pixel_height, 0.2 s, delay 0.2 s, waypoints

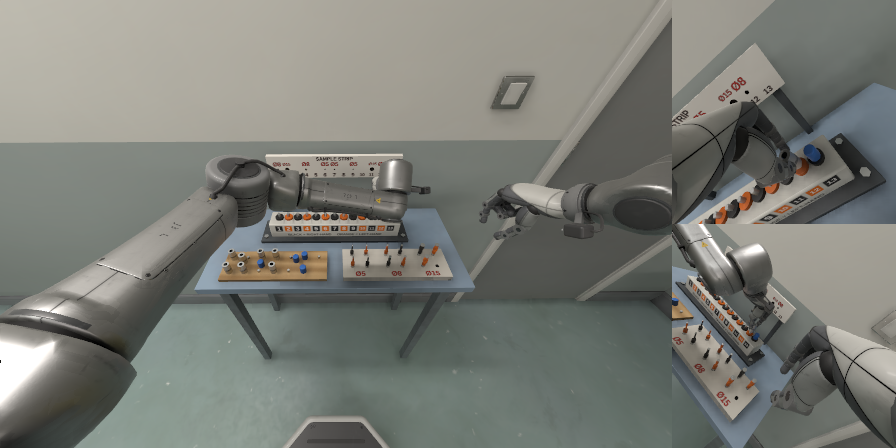R 355 362 372, -7 98 19, -34 -21 92, 17, tips 15 28 134, 17 73 135, 7 47 80, -11 44 72. L 153 483 592, -1 99 10, 0 10 -99, 6, tips 16 -35 134, 17 -64 135, 7 -49 68, -11 -47 60. Base. Head 0 43. Camera 593, 0 69 72, 100 0 0

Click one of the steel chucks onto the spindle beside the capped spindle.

R491225231499501500499t500500500i499501500m500500500r500500500 L380209093493499500494t503477492i503521492m500501500r500501500 B500500500 E500499
